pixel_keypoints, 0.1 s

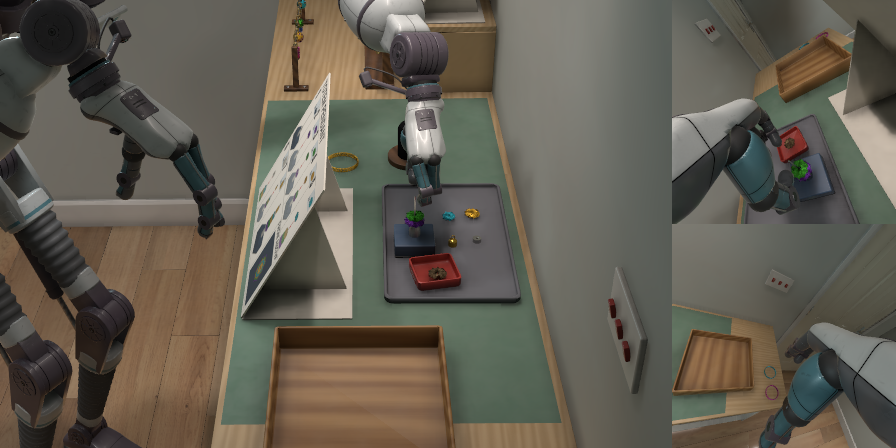R -218 -28 1348, 2 83 56, 85 28 -44, 119, tips 21 -14 152, 30 130 154, 6 130 155. L 153 -55 1904, 2 83 56, -17 -55 82, 26, tips 24 -26 133, 25 -90 135, 9 -54 93. Base. Camera 1150, -2 -83 -56

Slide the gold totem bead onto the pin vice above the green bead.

R322345500t500500500 L598352507594429506599446508t500500500i500500500m500500500 B500500500
